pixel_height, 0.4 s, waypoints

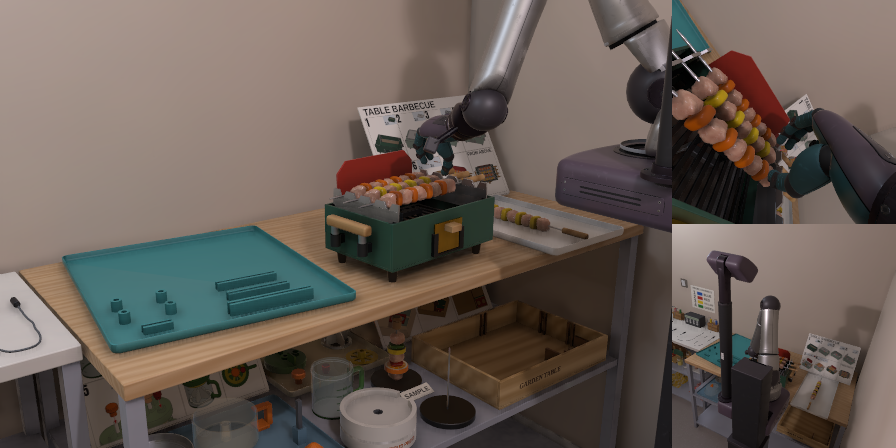R 198 315 1467, 11 83 55, -61 -38 70, 37, tips 15 21 124, 24 72 125, 6 73 125, -10 40 66, -21 39 60. Base. Camera 520, 0 29 96, 100 1 0

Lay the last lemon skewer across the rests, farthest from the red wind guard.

R470160199491544528501t500500500i500500500r500500500l500500500 B500500500
